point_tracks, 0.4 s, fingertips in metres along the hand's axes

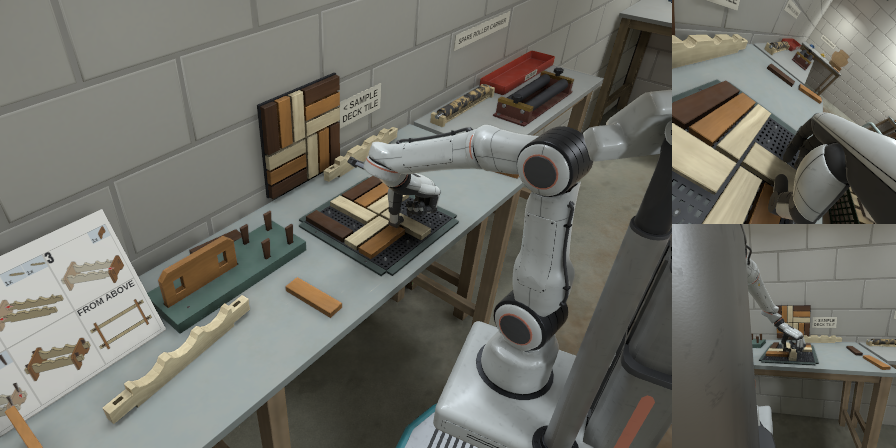R 193 -10 1501, 1 79 61, 69 -45 57, 12, tips 24 42 155, 25 89 157, 9 61 105, -14 57 94, -30 55 85. Base. Camera 1787, -1 -79 -61
0: (408.1, 182.8, 1.428)
1: (401.4, 221.8, 1.492)
2: (408.5, 216.7, 1.510)
3 thumb: (0.024, 0.042, 0.155)
4 index: (0.025, 0.089, 0.157)
5 middle: (0.009, 0.061, 0.105)
6 ring: (-0.014, 0.057, 0.094)
7 little: (-0.030, 0.055, 0.085)
base: (0.000, 0.000, 0.000)

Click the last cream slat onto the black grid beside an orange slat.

0: (408.7, 186.7, 1.432)
1: (402.5, 225.3, 1.497)
2: (408.9, 220.7, 1.513)
3 thumb: (0.024, 0.044, 0.154)
4 index: (0.025, 0.088, 0.157)
5 middle: (0.009, 0.061, 0.106)
7 little: (-0.029, 0.055, 0.085)
